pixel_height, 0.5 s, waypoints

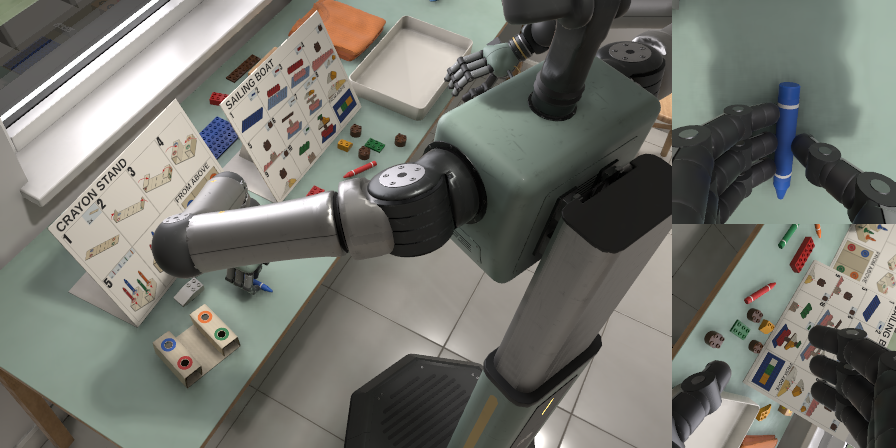R 327 1073 1228, -75 64 -14, -59 -76 -28, 56, tips 0 -48 145, 23 26 146, 0 26 147, -23 27 147. L -149 1316 845, -1 100 1, 49 0 87, 9, tips 0 14 145, 23 -12 147, 0 -12 147, -23 -12 147. Base. Camera 1336, 3 79 61, 100 -3 0

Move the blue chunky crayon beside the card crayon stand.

R459087263500500500499i500500499m500500500r500500500 L250277020500500500508t500505500i500495500m500495500r500495500 B500500500
